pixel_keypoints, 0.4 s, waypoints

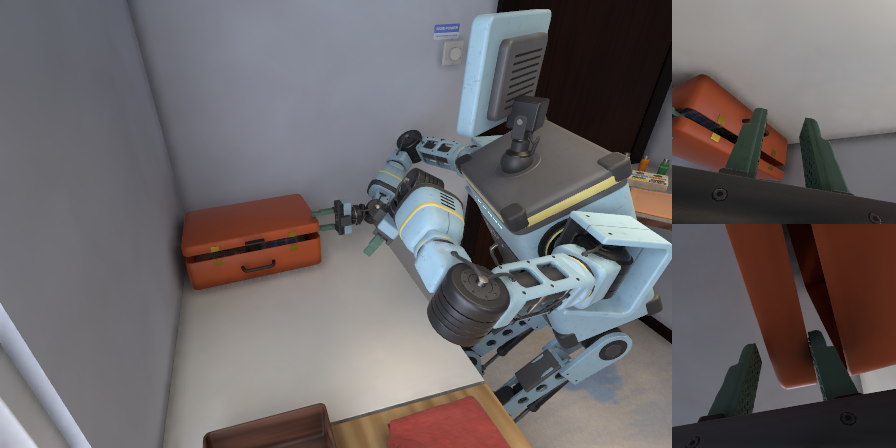R -69 -9 1264, -96 16 -23, 5 91 40, 42. L 90 56 942, -45 64 63, -42 46 -78, 30. Base. Camera 773, -3 -86 -50

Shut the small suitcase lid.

R514488501479486503480507500 L562485501531540500538525500 B500500500
